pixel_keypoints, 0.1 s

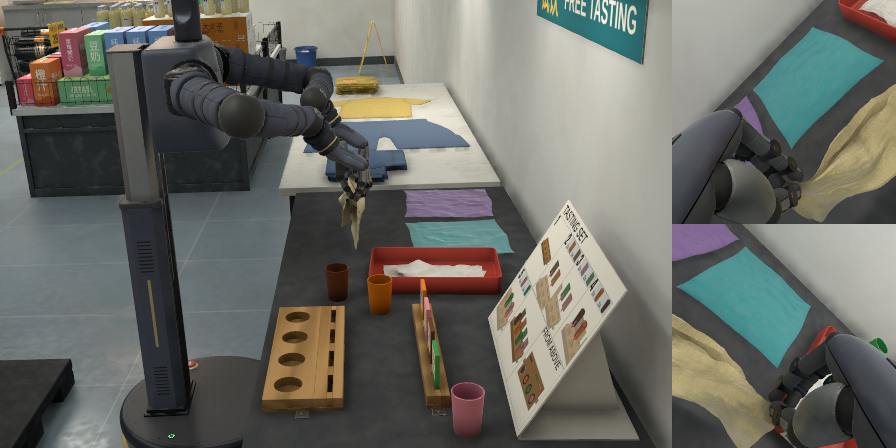R 43 -74 1990, 4 94 34, 99 -7 8, 0, tips 15 42 122, 21 54 126, 4 56 123, -13 51 122, -28 53 110. L 48 -140 2169, 4 94 35, -98 -2 18, 0, tips 15 -37 123, 23 -49 125, 4 -49 124, -12 -47 122, -28 -49 109. Base. Camera 785, -4 -94 -35

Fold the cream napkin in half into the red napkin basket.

R514384502512454502520453502t502509496i499490496m500500500r500501500l500501500 L517357501515421502522421501t501488496i496511495m500502499r500500500l500500500 B500500500
